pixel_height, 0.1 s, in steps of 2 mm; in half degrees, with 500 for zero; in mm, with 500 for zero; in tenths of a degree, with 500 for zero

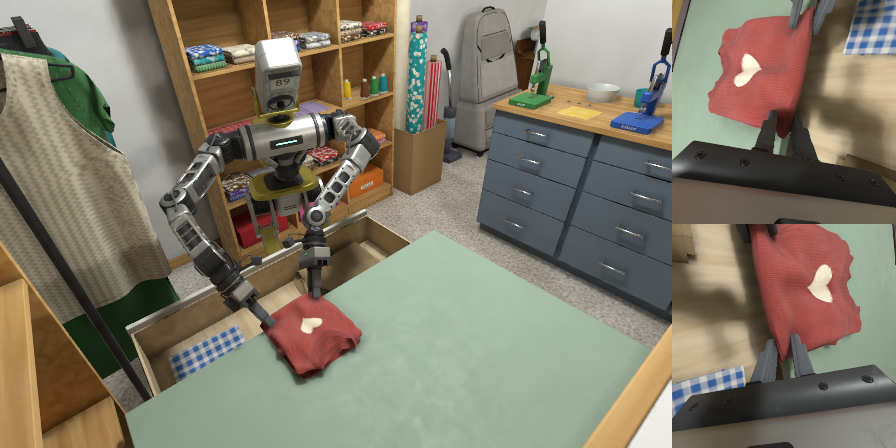R -223 730 636, 60 75 -28, 48 -62 -62, 21. L -110 728 723, -4 70 -72, -48 62 62, 20. Base. Camera 1523, -4 57 82, 100 7 0

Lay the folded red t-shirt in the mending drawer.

R267320398500499500497 L314293399500500500499
